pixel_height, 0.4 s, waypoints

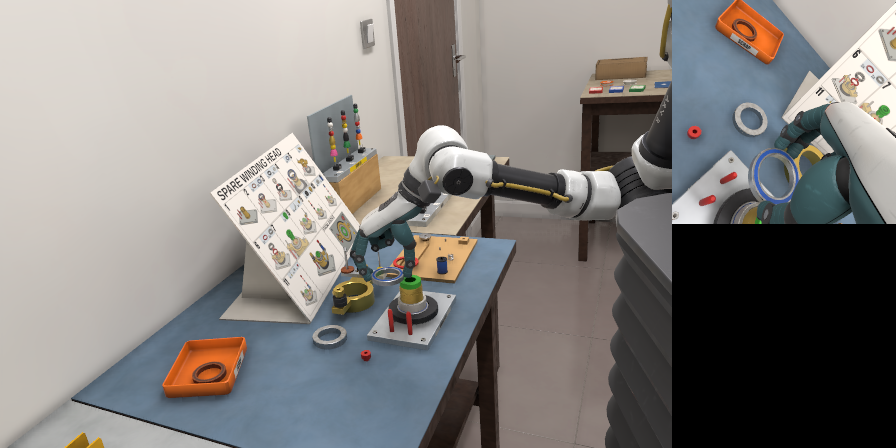R 29 451 892, 0 100 0, -98 0 18, 50, tips 15 14 125, 24 79 126, 7 79 126, -10 42 57, -22 41 53. Base. Camera 567, -5 37 93, 99 13 0

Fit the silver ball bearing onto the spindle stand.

R384270116500500500485t500508499i499497500m500496499r500500500l500500500 B489501472
